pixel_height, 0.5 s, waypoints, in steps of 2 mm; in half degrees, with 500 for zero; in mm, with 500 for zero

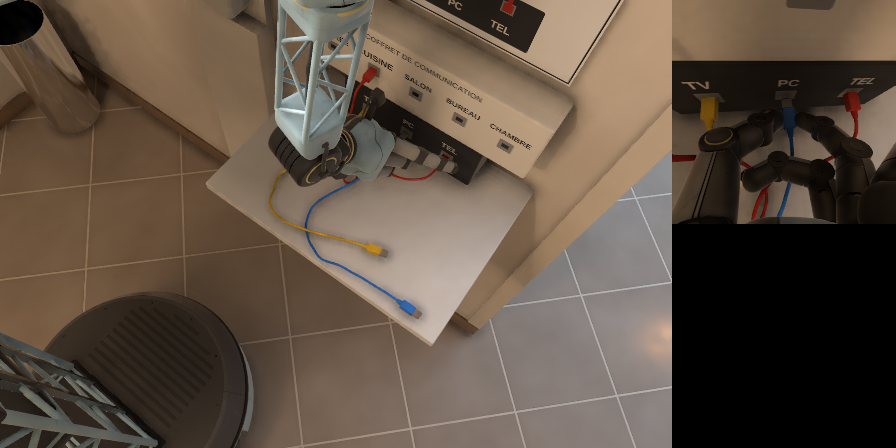R 123 842 566, 56 66 50, 71 -8 -70, 10, tips 0 -12 175, 30 125 156, 0 22 177, -30 -26 120. Camera 1780, 2 91 42, 100 -2 0

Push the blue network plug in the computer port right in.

R392140470501500500490t500509496i500501499m500490497r500500501
